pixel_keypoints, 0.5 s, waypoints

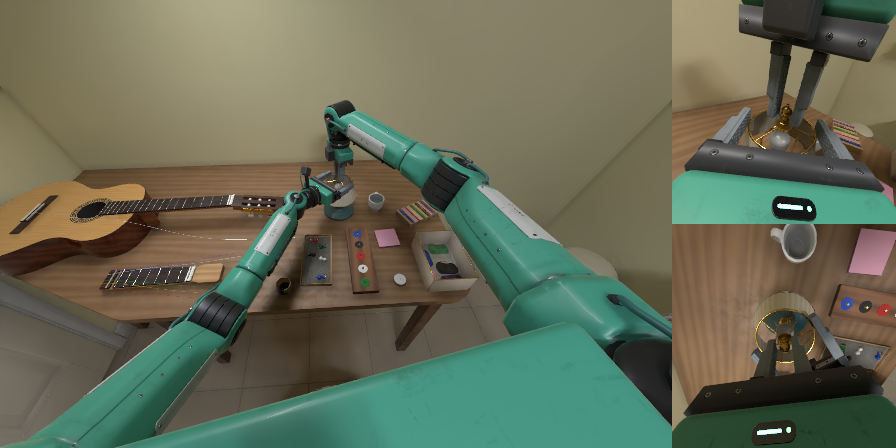R 11 -170 829, 0 66 75, 39 69 -61, 22. L 12 -157 842, 67 -49 56, 74 50 -46, 95. Camera 672, 0 -67 -74

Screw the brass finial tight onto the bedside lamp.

R503380501498426486507427515 L478454501514442504492425498
